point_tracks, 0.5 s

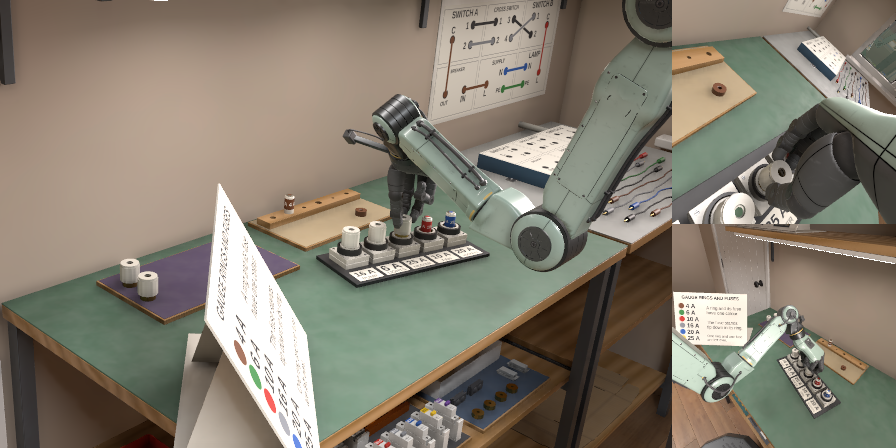R 136 -17 1731, -8 92 39, 51 -30 81, 27, tips 19 31 149, 31 78 150, 8 78 150, -13 51 68. Base. Camera 723, 8 -92 -38
0: (409.6, 157.8, 1.685)
1: (397.6, 217.9, 1.712)
2: (408.1, 211.1, 1.750)
3: (0.019, 0.031, 0.149)
4: (0.031, 0.078, 0.150)
5: (0.008, 0.078, 0.150)
6: (-0.013, 0.051, 0.068)
base: (0.000, 0.000, 0.000)

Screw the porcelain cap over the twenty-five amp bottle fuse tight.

0: (409.7, 157.6, 1.685)
1: (405.1, 219.8, 1.705)
2: (400.7, 209.1, 1.757)
3: (0.019, 0.026, 0.149)
4: (0.031, 0.081, 0.150)
5: (0.008, 0.082, 0.150)
6: (-0.013, 0.052, 0.068)
